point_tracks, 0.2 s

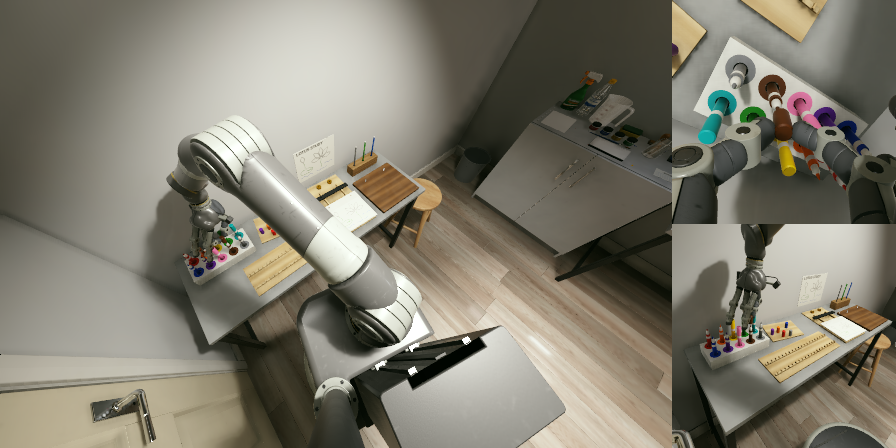R -453 48 878, -5 64 77, -37 70 -61, 12, tips 0 -19 176, 30 95 176, 0 16 178, -30 98 175. Base. Camera 1703, 0 -53 -85
0: (207.7, 215.0, 0.786)
1: (222.1, 232.4, 0.888)
2: (216.7, 238.3, 0.869)
3: (0.000, -0.019, 0.176)
4: (0.030, 0.095, 0.176)
5: (0.000, 0.016, 0.178)
6: (-0.030, 0.098, 0.175)
base: (0.000, 0.000, 0.000)

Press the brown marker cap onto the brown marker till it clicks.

0: (208.1, 217.4, 0.792)
1: (222.2, 234.6, 0.893)
2: (218.9, 238.4, 0.881)
3: (0.000, 0.004, 0.165)
4: (0.030, 0.096, 0.176)
5: (0.000, -0.016, 0.161)
